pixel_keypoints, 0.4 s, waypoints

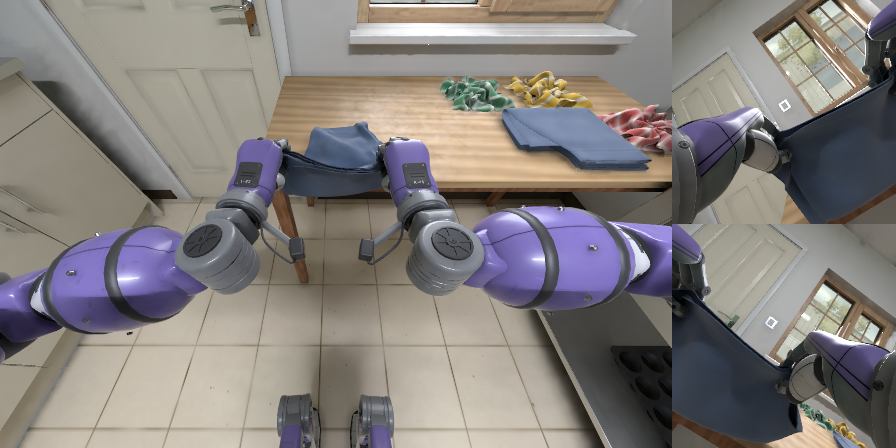R 91 -109 420, -5 -26 96, -5 -96 -26, 0, tips 17 43 122, 23 59 126, 5 57 125, -12 52 122. L -99 -109 421, 7 -25 97, -5 97 25, 0, tips 21 -53 120, 21 -68 125, 4 -51 125, -13 -56 122. Base. Head 0 54. Camera 1215, 0 -58 -81

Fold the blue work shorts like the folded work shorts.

R580332374551364411552346409t501522490i497482493m500491496r500501499 L411335384442368418442350416t498486492i500512497m500509495
